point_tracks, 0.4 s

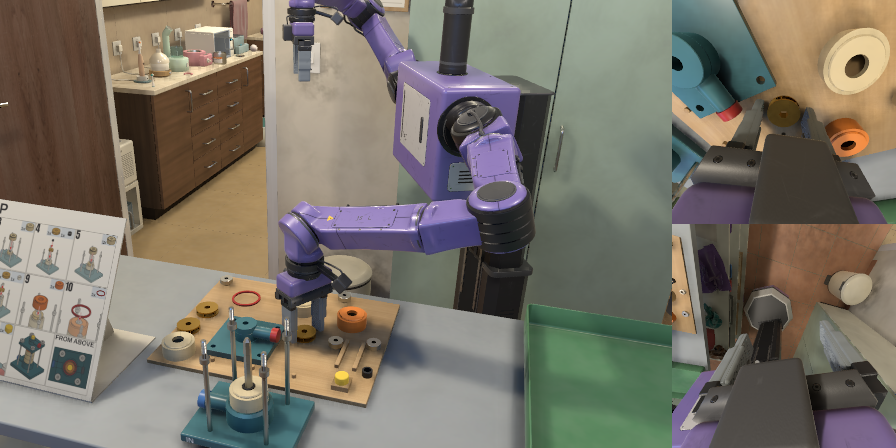R -86 -379 1515, -3 91 41, -17 -41 90, 94. L -60 197 1142, -2 91 41, 77 -24 59, 54. Base. Camera 676, 3 -91 -41
0: (300.8, 21.2, 1.466)
1: (303.6, 75.8, 1.464)
2: (297.9, 67.4, 1.567)
10: (303.6, 271.7, 1.093)
11: (318.8, 320.9, 1.164)
12: (287.5, 334.5, 1.120)
base: (0.000, 0.000, 0.000)

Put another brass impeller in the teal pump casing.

0: (300.8, 21.2, 1.466)
1: (303.6, 75.8, 1.464)
2: (297.9, 67.5, 1.567)
10: (303.9, 272.4, 1.094)
11: (315.4, 323.1, 1.160)
12: (291.3, 333.5, 1.126)
